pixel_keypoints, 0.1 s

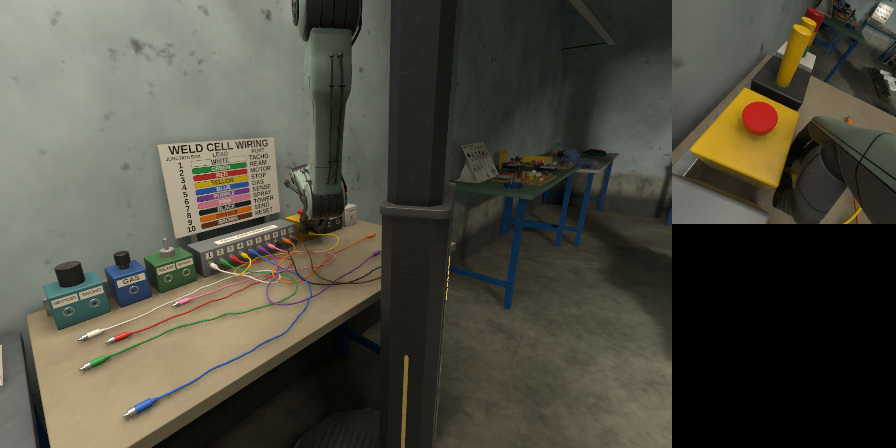R -109 44 1287, -30 93 23, 75 8 66, 0, tips 21 43 128, 24 69 130, 8 54 75, -14 52 68. Base. Camera 458, -3 -95 -30

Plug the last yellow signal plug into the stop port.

R480473503469514503473514503t506514494i504484490m500499500r500500500 B500500500
